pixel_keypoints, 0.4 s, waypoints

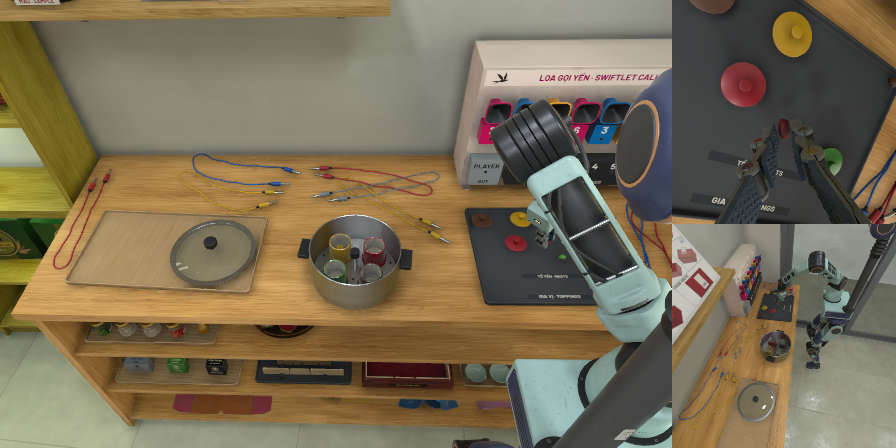R 528 34 1218, 29 48 83, 72 -68 15, 16. Base. Camera 1006, -3 -68 -73

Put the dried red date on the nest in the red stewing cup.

R656463475650512474655500479
